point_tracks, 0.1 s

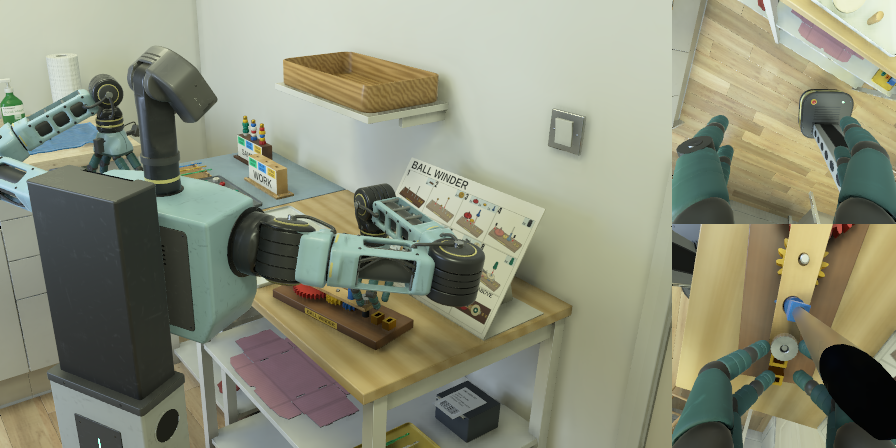R 79 157 1513, 0 92 40, 52 -34 78, 29, tips 18 -22 131, 19 23 131, -19 18 129, -19 -18 130. L -504 -88 1646, 0 92 40, 88 19 -44, 112, tips 19 66 131, 19 -66 131, -19 -66 131, -19 66 131. Base. Camera 1620, 0 -92 -40
0: (373.3, 246.0, 1.465)
1: (366.9, 301.9, 1.494)
2: (377.7, 292.2, 1.532)
3: (0.018, -0.022, 0.131)
4: (0.019, 0.023, 0.131)
5: (-0.019, 0.018, 0.129)
6: (-0.019, -0.018, 0.130)
10: (110.5, 134.6, 1.598)
11: (138.6, 189.6, 1.617)
12: (96.0, 180.1, 1.674)
13: (0.019, 0.066, 0.131)
14: (0.019, -0.066, 0.131)
15: (-0.019, -0.066, 0.131)
16: (-0.019, 0.066, 0.131)
base: (0.000, 0.000, 0.000)

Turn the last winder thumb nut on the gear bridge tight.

0: (374.3, 244.0, 1.475)
1: (375.3, 300.4, 1.501)
2: (372.0, 289.0, 1.546)
3: (0.018, -0.023, 0.131)
4: (0.019, 0.022, 0.131)
5: (-0.019, 0.023, 0.130)
6: (-0.019, -0.022, 0.131)
10: (110.5, 134.6, 1.598)
11: (138.5, 189.6, 1.617)
12: (95.9, 180.1, 1.674)
